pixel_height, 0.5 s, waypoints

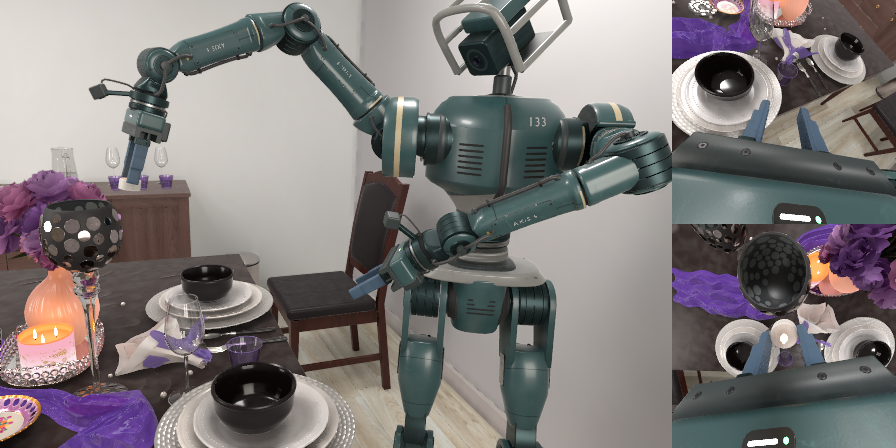R -379 147 927, -25 96 -13, -55 -3 84, 37. L 55 338 885, -75 59 29, 30 -9 95, 39. Camera 591, 1 24 97, 100 -3 0

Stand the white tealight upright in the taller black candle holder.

R085179440497518503499 L359286252499500500500
